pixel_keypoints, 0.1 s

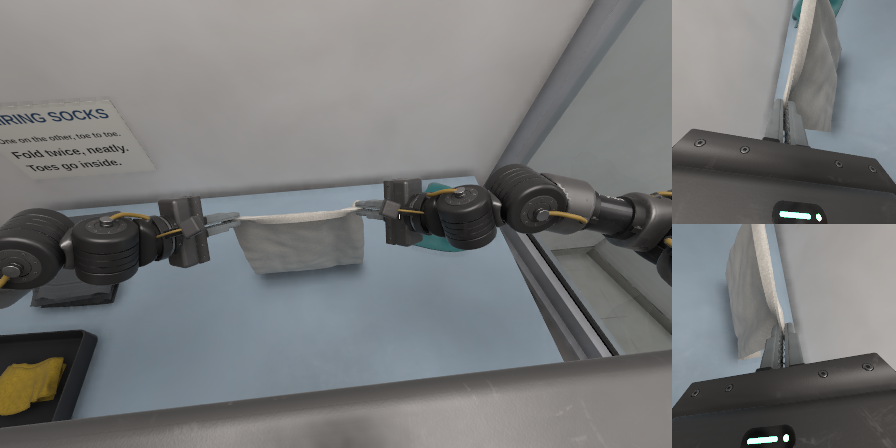R 53 -31 606, -66 -10 75, -8 -98 -20, 4. L -199 -8 590, 53 -21 82, 8 98 20, 4. Base. Head -6 56. Camera 1624, 0 -56 -83

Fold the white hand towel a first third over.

R579503509527505506527491510 L336535509398523506397509510 B500500500
